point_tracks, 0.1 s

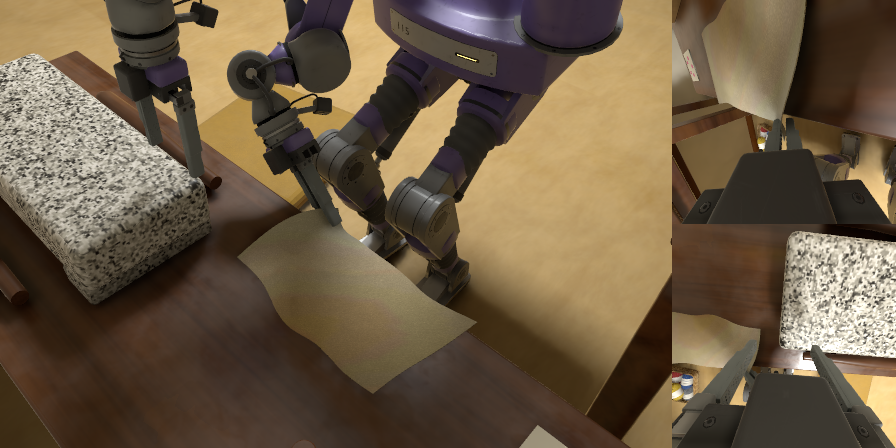R -205 -93 772, 0 70 71, -71 -50 49, 80. L -8 -9 924, 48 86 20, -53 10 84, 6. Camera 657, 0 -70 -71
0: (153.5, 65.9, 0.687)
1: (197.0, 167.8, 0.748)
2: (151.2, 133.0, 0.797)
10: (290.8, 147.6, 0.900)
11: (325.4, 218.1, 0.935)
12: (334.2, 216.2, 0.913)

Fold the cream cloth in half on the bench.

10: (290.6, 147.6, 0.900)
11: (326.1, 217.9, 0.932)
12: (332.9, 216.5, 0.916)
